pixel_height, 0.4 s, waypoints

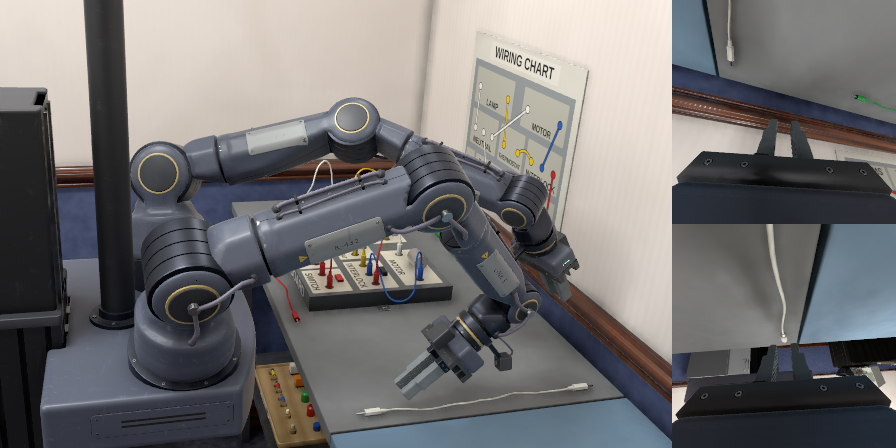R 153 702 1074, -72 66 -21, 28 0 -96, 19. L 435 610 1266, 48 83 27, -49 0 87, 19. Base. Camera 750, 2 37 93, 100 -6 0

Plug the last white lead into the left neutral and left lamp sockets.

R378399027 L558289140 B500500500
